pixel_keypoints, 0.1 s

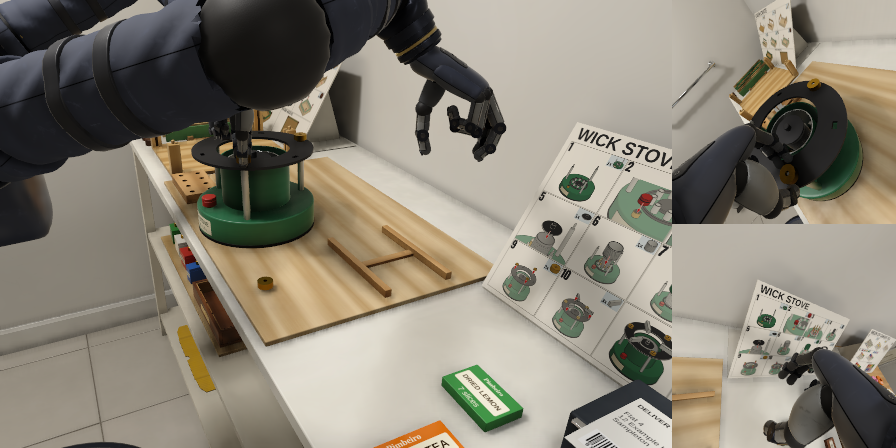R 158 -104 721, -2 90 44, 99 7 -11, 56, tips 15 11 124, 24 82 125, 6 82 126, -10 40 66, -21 39 60. L -161 -119 920, 0 90 44, 18 44 -88, 29, tips 15 -25 124, 23 -69 125, 6 -69 125, -10 -41 66, -22 -39 59. Base. Camera 479, 2 -90 -43

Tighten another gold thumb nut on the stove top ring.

R626248500t500500500i500500500m500500500l500500500 L401292500407402503406391497t500496500i500504500m500504500r500500499l500500500 B500500500
